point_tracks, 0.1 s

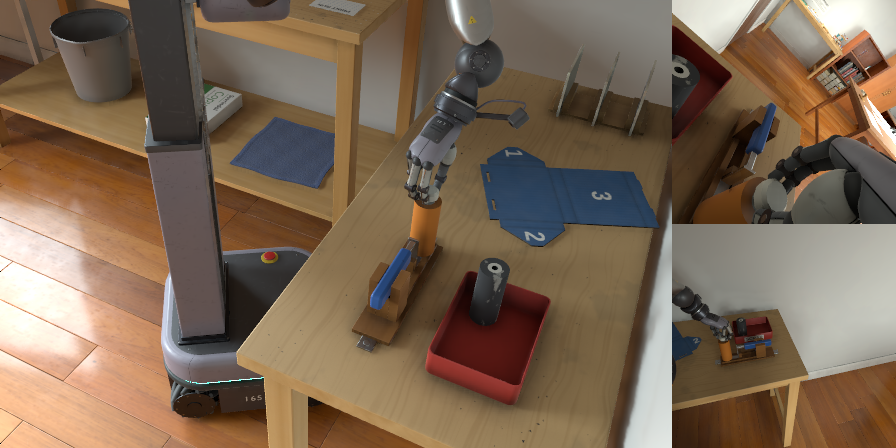R 141 -50 1033, -3 75 66, -71 45 -55, 22, tips 13 20 104, 20 55 105, 5 55 105, -9 36 47. Base. Camera 773, 3 -75 -66
0: (437.9, 123.3, 0.954)
1: (436.3, 184.5, 1.044)
2: (418.9, 196.1, 1.021)
3: (0.013, 0.020, 0.104)
4: (0.020, 0.055, 0.105)
5: (0.005, 0.055, 0.105)
6: (-0.009, 0.036, 0.047)
base: (0.000, 0.000, 0.000)

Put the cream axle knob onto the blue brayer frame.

0: (438.7, 123.3, 0.954)
1: (436.8, 183.9, 1.045)
2: (419.8, 196.7, 1.020)
3: (0.013, 0.018, 0.104)
4: (0.020, 0.057, 0.105)
5: (0.005, 0.056, 0.105)
6: (-0.008, 0.036, 0.047)
